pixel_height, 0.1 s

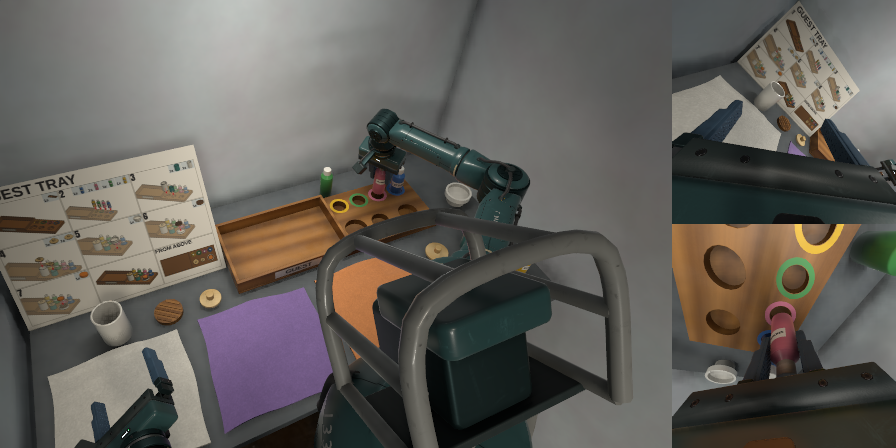R 188 809 903, 14 96 24, -87 0 50, 33. L -284 743 294, -52 23 82, 64 -53 55, 110. Base. Camera 903, 6 74 67, 100 -8 0

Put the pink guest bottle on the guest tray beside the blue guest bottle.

R380176092500500500496 L123382160 B500500500
